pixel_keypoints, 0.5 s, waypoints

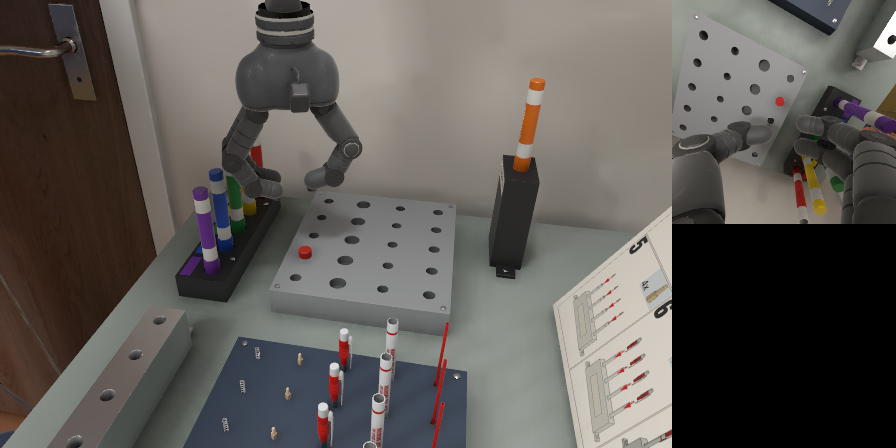R -52 -43 671, 0 84 54, -99 9 -14, 26, tips 0 -25 159, 15 24 160, -15 24 160. Camera 418, -1 -84 -55

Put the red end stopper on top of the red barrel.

R464399550486523545450528546t500499501i500500500m500499500
